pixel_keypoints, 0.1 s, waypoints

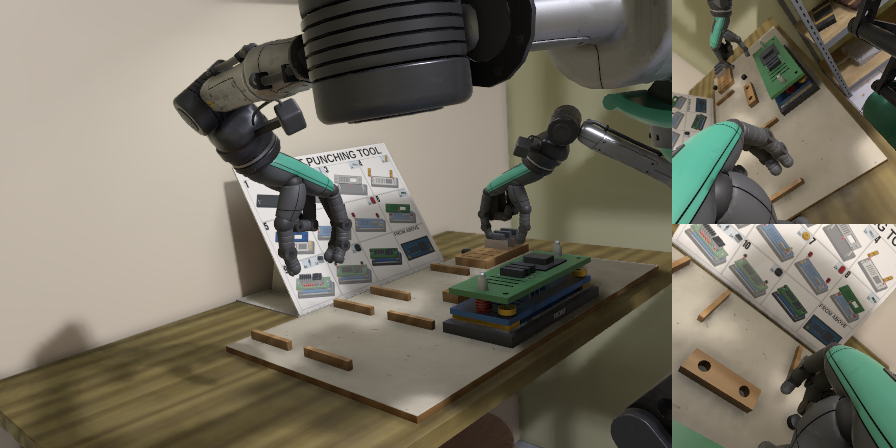R 308 17 1162, 6 98 21, -69 -11 72, 32, tips 15 15 124, 15 80 126, 6 43 74, -10 40 66, -21 39 59. L -26 40 761, 9 98 18, -72 19 -67, 48, tips 15 -15 124, 23 -78 125, 7 -78 126, -10 -40 66, -21 -39 59. Base. Camera 1178, -9 -98 -18

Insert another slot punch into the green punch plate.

R663413564676507562650503563t500500500i500500500m500500499r500500499l500500500 L467399500455559498499538502t500500500i500500500m500500500r500500499l500500500 B500500500
